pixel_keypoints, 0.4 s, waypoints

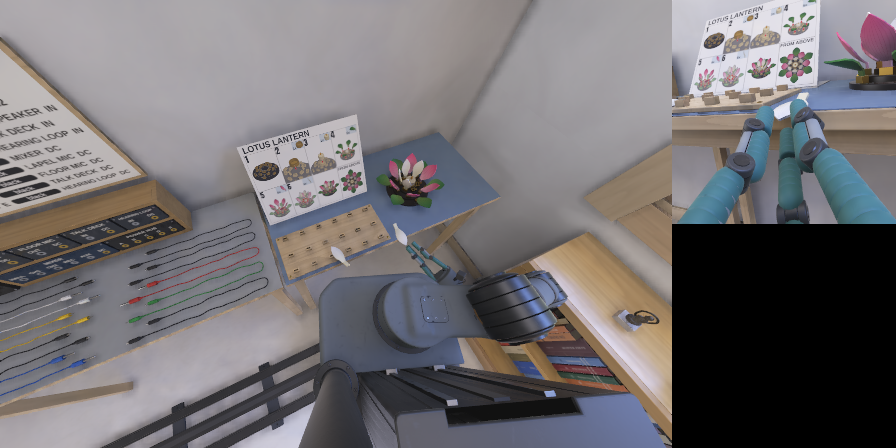R 279 89 830, -67 -72 14, 68 -68 -27, 19. Base. Head -4 61. Camera 759, 0 -48 -88

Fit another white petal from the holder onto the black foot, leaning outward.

R591563506565531505573521505 B500500500 E499500
